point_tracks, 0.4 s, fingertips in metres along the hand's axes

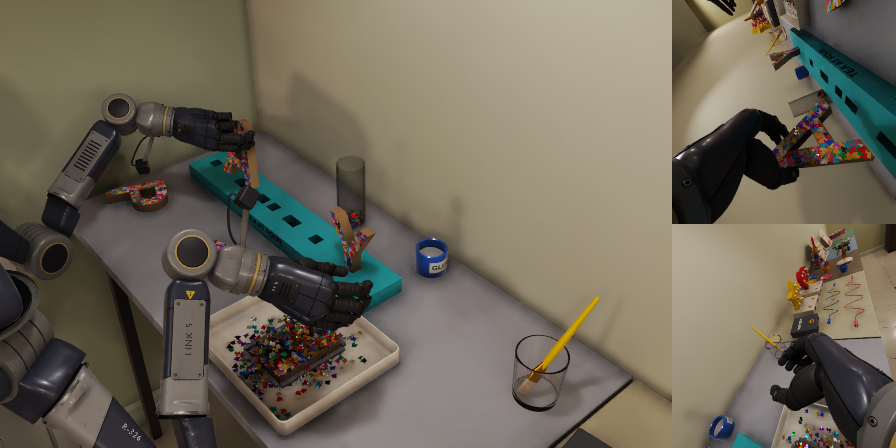R 22 81 1080, 65 0 76, 68 45 -58, 32, tips 15 23 124, 21 71 125, 4 70 125, -12 71 122, -28 73 109. L -190 -180 1521, 77 -13 63, -62 -39 68, 40, tips 14 -16 125, 24 -73 125, 6 -68 126, -10 -43 56, -22 -42 51. Base. Camera 926, -2 -80 -59
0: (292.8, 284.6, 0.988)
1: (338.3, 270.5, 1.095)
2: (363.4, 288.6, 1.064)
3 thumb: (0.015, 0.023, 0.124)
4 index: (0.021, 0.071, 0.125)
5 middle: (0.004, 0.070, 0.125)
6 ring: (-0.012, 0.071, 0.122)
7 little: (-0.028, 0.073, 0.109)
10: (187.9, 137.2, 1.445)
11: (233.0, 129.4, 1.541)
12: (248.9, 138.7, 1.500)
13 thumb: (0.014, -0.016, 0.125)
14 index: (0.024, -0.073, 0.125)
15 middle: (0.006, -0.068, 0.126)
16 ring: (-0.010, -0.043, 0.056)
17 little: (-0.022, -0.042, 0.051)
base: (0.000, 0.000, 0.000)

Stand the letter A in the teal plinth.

0: (292.8, 284.8, 0.988)
1: (338.3, 270.5, 1.095)
2: (363.6, 288.7, 1.064)
6 ring: (-0.012, 0.071, 0.121)
7 little: (-0.027, 0.072, 0.110)
10: (190.4, 138.9, 1.451)
11: (237.3, 132.2, 1.541)
12: (249.1, 139.3, 1.511)
13 thumb: (0.016, -0.032, 0.122)
14 index: (0.023, -0.066, 0.124)
15 middle: (0.006, -0.061, 0.123)
16 ring: (-0.011, -0.043, 0.056)
